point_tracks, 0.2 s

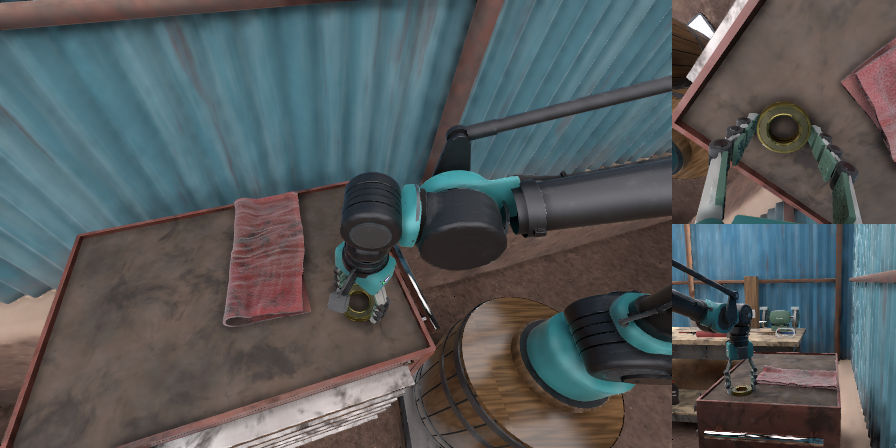R 44 146 547, 0 63 78, -73 -53 43, 72. Camera 537, 0 -63 -78
0: (362.5, 267.2, 0.454)
1: (376.8, 315.0, 0.528)
2: (340.3, 284.1, 0.567)

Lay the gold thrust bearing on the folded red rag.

0: (362.7, 267.6, 0.454)
1: (374.8, 313.5, 0.530)
2: (342.2, 285.9, 0.565)
